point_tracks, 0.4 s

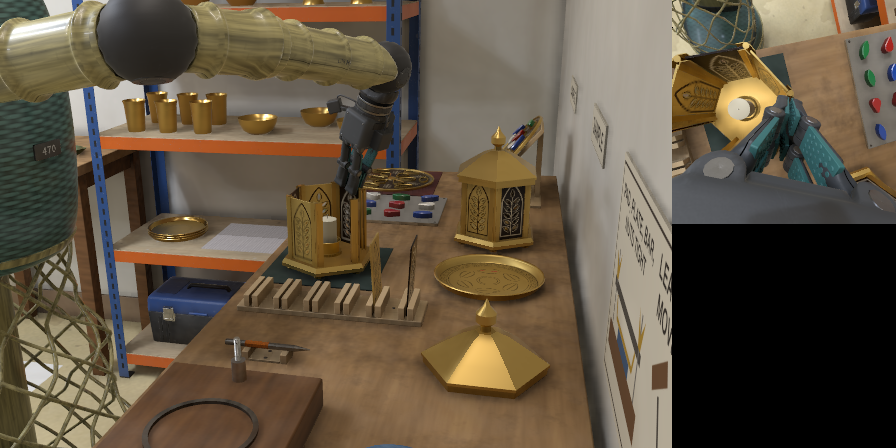R 26 -81 1365, -26 80 55, 69 -25 68, 2. Base. Camera 502, -2 -95 -31
0: (366.7, 123.3, 1.299)
1: (344.7, 180.6, 1.357)
2: (352.8, 178.1, 1.372)
base: (0.000, 0.000, 0.000)

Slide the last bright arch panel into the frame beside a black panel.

0: (366.8, 123.4, 1.299)
1: (339.7, 182.2, 1.348)
2: (357.9, 176.7, 1.382)
